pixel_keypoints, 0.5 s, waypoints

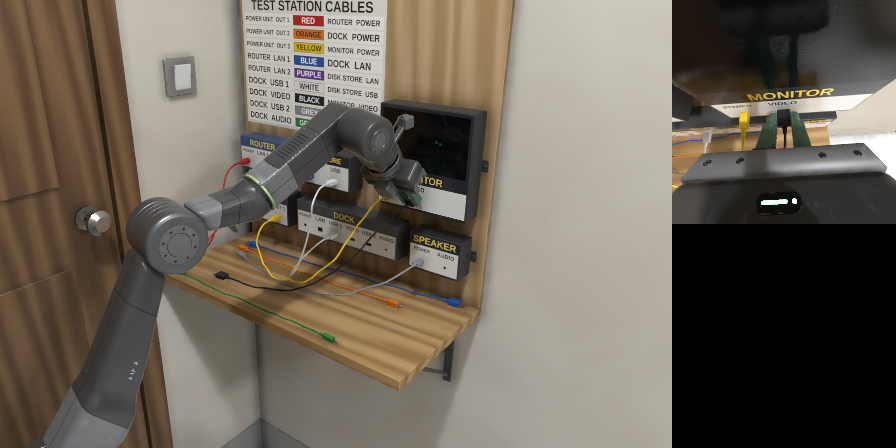R 150 -53 1167, 44 45 78, 79 22 -57, 19. Base. Camera 1426, 0 -93 -37

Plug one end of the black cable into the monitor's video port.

R550412498560455502583462495 B500500500
